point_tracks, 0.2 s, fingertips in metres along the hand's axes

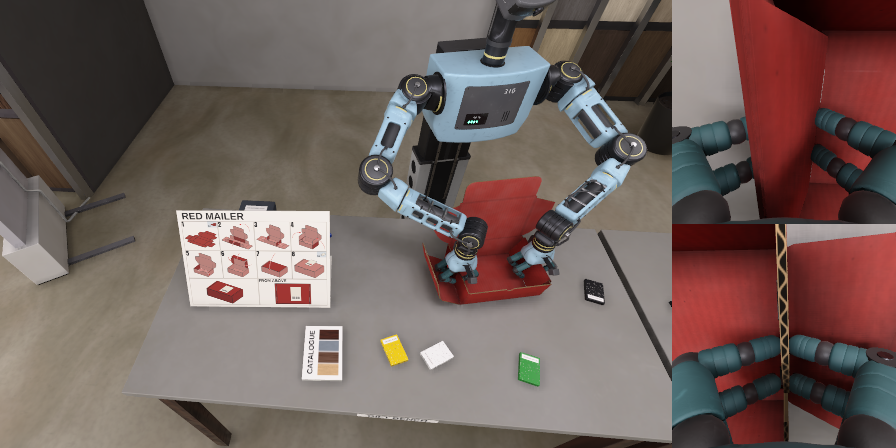R 367 169 1133, 1 65 76, -99 10 -7, 3, tips 19 -9 109, 19 11 109, -19 10 109, -19 -10 109. L 606 150 1151, 6 66 75, -99 13 -3, 28, tips 19 30 115, 19 -15 107, -19 -15 107, -19 30 116. Base. Camera 986, -1 -66 -75
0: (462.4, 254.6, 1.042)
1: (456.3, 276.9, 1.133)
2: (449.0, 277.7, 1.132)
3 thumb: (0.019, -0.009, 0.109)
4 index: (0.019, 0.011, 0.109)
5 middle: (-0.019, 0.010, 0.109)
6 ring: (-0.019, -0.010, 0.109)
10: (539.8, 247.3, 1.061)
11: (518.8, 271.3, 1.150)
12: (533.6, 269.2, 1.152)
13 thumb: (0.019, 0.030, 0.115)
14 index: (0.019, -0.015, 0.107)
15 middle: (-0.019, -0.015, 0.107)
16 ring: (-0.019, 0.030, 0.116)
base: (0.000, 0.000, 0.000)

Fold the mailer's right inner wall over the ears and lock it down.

0: (462.1, 255.6, 1.044)
1: (455.6, 277.8, 1.135)
2: (449.3, 278.5, 1.134)
3 thumb: (0.019, -0.004, 0.109)
4 index: (0.019, 0.007, 0.109)
5 middle: (-0.019, 0.005, 0.109)
6 ring: (-0.019, -0.005, 0.109)
10: (538.7, 248.1, 1.063)
11: (520.6, 271.6, 1.153)
12: (530.8, 270.1, 1.153)
13 thumb: (0.019, 0.012, 0.108)
14 index: (0.019, 0.003, 0.093)
15 middle: (-0.019, 0.003, 0.093)
16 ring: (-0.019, 0.002, 0.101)
base: (0.000, 0.000, 0.001)
